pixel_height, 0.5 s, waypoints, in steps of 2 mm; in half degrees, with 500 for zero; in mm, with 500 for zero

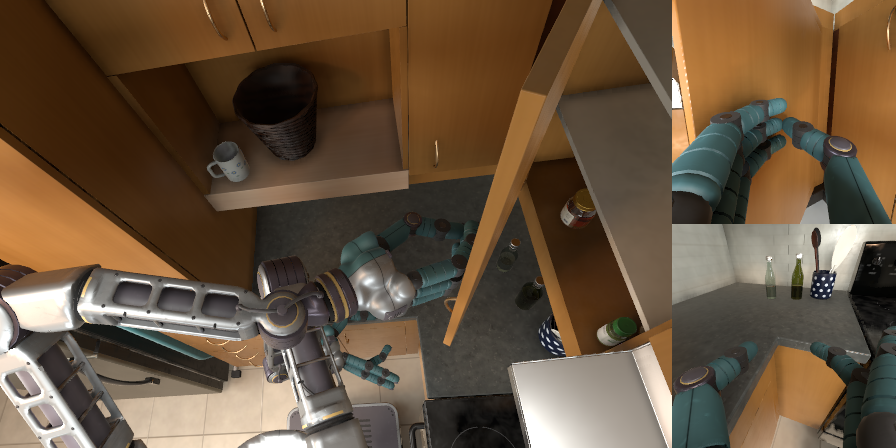R -85 1390 336, 91 24 33, 34 0 -94, 92, tips 0 -61 232, 37 161 210, 0 59 235, -37 164 207. L 112 698 336, 85 24 46, -48 -1 88, 0, tips 0 11 232, 37 -7 234, 0 -14 235, -37 -8 234. Camera 2390, -14 87 48, 99 16 0

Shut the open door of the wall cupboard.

R376332500500500500501t500500500i500505495m500500499r500500500 L527253846500512500500t500499499i500500500m500501499r500499500
